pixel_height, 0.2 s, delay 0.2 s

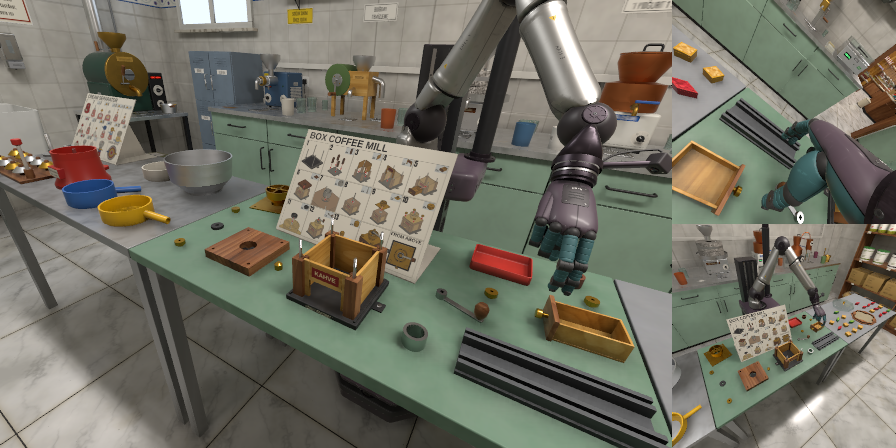R 372 272 415, -1 100 0, -46 0 -89, 86, tips 15 -4 124, 24 97 125, 6 97 126, -10 40 66, -22 39 60. Base. Camera 419, 2 45 89, 100 -4 0

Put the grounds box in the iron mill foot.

R579293089500498499501t500500500i500500500m500500500r500500500l500500500 B500500500
